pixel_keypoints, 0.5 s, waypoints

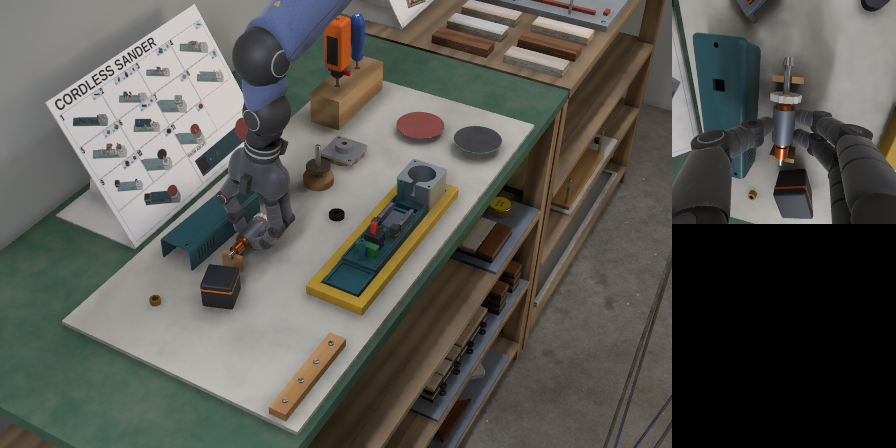R -148 9 1735, -15 71 69, 86 44 -27, 24, tips 0 -24 176, 15 23 178, -15 22 178. Base. Camera 1158, 0 -77 -63

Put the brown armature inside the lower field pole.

R424408488411480488424490490t500526488i500477491m500479492 B500500500
